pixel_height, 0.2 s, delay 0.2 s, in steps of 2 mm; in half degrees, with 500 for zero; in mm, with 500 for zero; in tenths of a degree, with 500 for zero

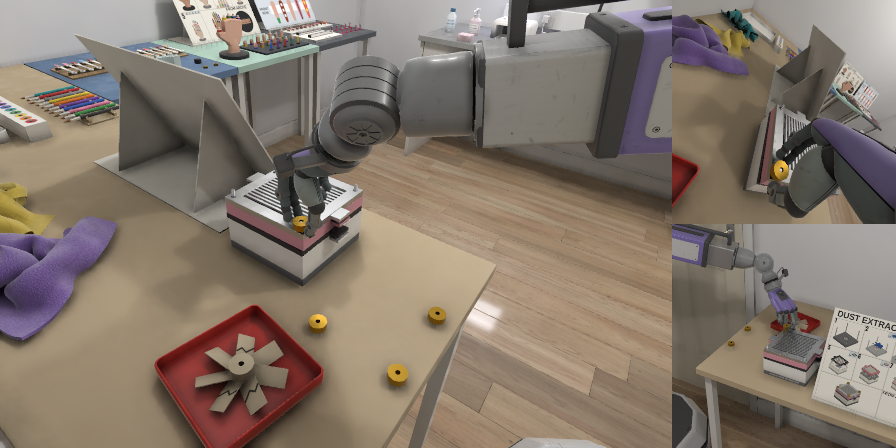R -35 338 478, 2 100 0, -55 1 83, 32, tips 15 24 121, 24 70 123, 6 71 123, -9 29 73, -18 31 63. Base. Camera 1216, 3 58 81, 100 -5 0

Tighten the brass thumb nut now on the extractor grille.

R300219439499408501499t500500500i500500500m500499500r500502505l500501506 B500500500
